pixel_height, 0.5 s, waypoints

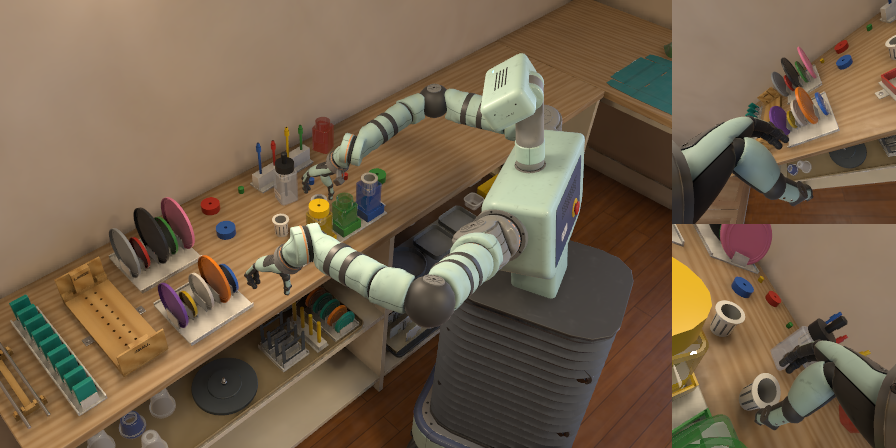R -48 1283 1517, 0 100 0, -89 0 46, 61, tips 13 2 105, 20 76 105, 5 76 106. L -143 1160 1050, 0 100 0, 94 0 -34, 60, tips 13 -3 104, 20 -75 105, 6 -76 105. Base. Camera 1361, 0 68 73, 100 0 0

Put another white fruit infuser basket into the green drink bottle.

R318197056500500500499t500502500i500498500m500500500 L270286201500500500501t500500500i500500500m500499500 B500500500
